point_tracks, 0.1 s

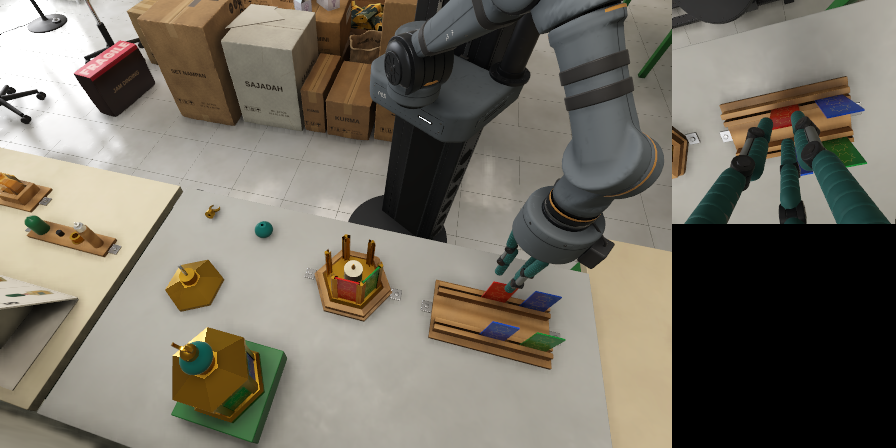R 321 96 645, 3 56 82, 97 -22 11, 26. Base. Camera 718, -2 -56 -83
0: (539.8, 241.2, 0.546)
1: (498.9, 278.3, 0.642)
2: (521.8, 272.4, 0.647)
base: (0.000, 0.000, 0.000)

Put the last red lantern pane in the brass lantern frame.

0: (537.1, 245.1, 0.553)
1: (497.2, 281.2, 0.650)
2: (519.9, 275.3, 0.655)
